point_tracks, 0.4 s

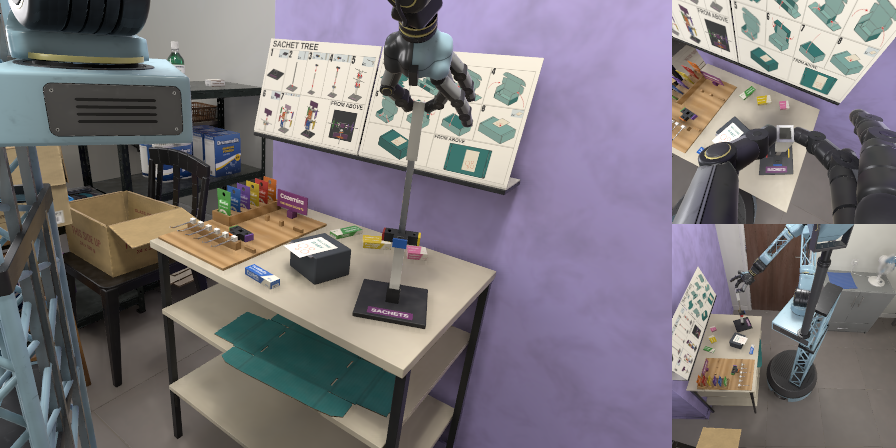R 160 -234 864, 17 42 89, 96 12 -24, 15, tips 0 -19 175, 30 94 177, 0 19 177, -30 95 176. Base. Camera 552, 7 -93 -37
0: (417.2, 55.4, 0.757)
1: (408.4, 101.6, 0.868)
2: (426.7, 102.6, 0.860)
3: (0.000, -0.019, 0.175)
4: (0.030, 0.094, 0.177)
5: (0.000, 0.019, 0.177)
6: (-0.030, 0.095, 0.176)
base: (0.000, 0.000, 0.000)

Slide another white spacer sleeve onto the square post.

0: (413.5, 82.2, 0.774)
1: (409.1, 124.4, 0.883)
2: (419.5, 125.1, 0.878)
3: (0.000, 0.002, 0.166)
5: (0.000, -0.014, 0.161)
